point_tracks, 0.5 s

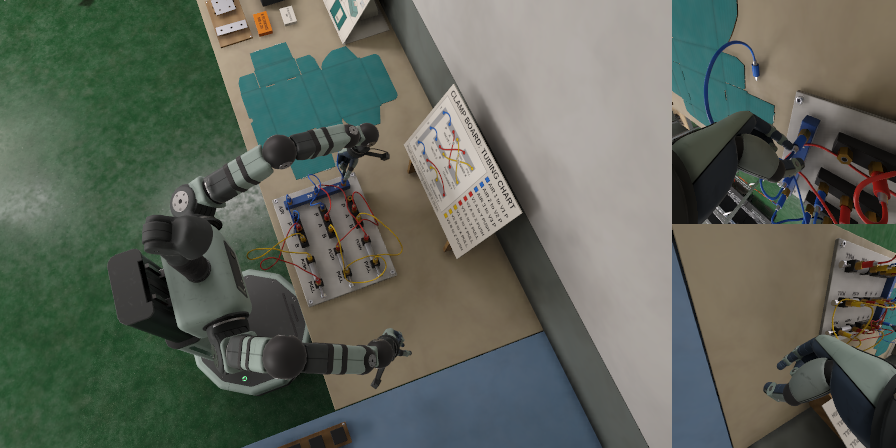R 192 348 1428, 75 35 56, -40 -42 81, 13, tips 13 22 105, 13 58 106, 5 36 62, -8 34 56. L 26 -157 1669, -31 86 41, 25 49 -84, 8, tips 13 -22 104, 14 -48 103, 5 -37 62, -8 -34 56. Base. Camera 2408, -4 -34 -94
0: (373.1, 337.8, 1.361)
1: (406.7, 351.2, 1.414)
2: (400.7, 343.9, 1.441)
3: (0.013, 0.022, 0.105)
4: (0.013, 0.058, 0.106)
5: (0.005, 0.036, 0.062)
6: (-0.008, 0.034, 0.056)
10: (354.8, 140.9, 1.620)
11: (344.0, 176.6, 1.657)
12: (341.8, 173.1, 1.681)
13: (0.013, -0.022, 0.104)
14: (0.014, -0.048, 0.103)
15: (0.005, -0.037, 0.062)
16: (-0.008, -0.034, 0.056)
base: (0.000, 0.000, 0.000)

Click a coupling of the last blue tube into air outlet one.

0: (368.9, 316.8, 1.352)
1: (399.8, 334.3, 1.410)
2: (394.0, 326.8, 1.436)
3: (0.013, 0.022, 0.104)
4: (0.012, 0.058, 0.106)
10: (366.6, 134.3, 1.585)
11: (356.0, 171.9, 1.616)
12: (352.2, 166.6, 1.652)
14: (0.011, -0.067, 0.107)
16: (-0.009, -0.034, 0.056)
